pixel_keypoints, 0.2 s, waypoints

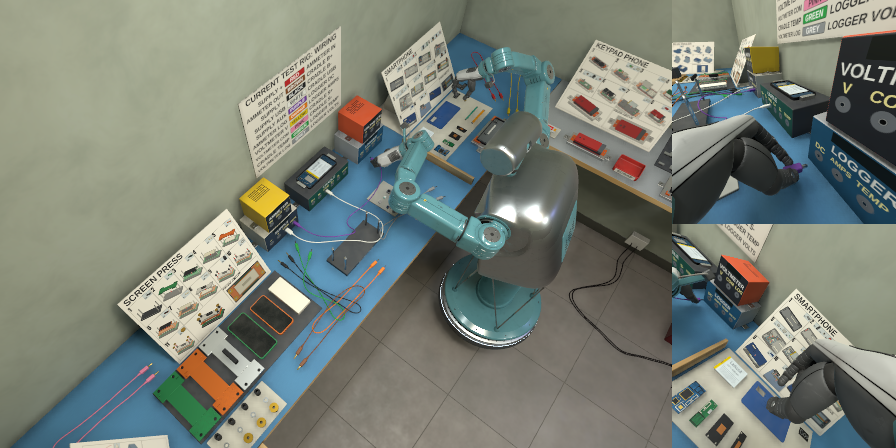R 486 -503 1791, -1 56 83, -83 -47 31, 11, tips 15 28 124, 15 65 125, 6 44 75. L 155 -255 1840, -42 1 91, 74 -57 35, 0, tips 15 -35 124, 16 -55 125, 7 -45 63. Base. Camera 1474, -1 -53 -85

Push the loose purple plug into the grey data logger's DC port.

R630268500627310499618303501t500499500i499500500m500500500 L552395506536402503534404504t502483494i503517493 B500500500
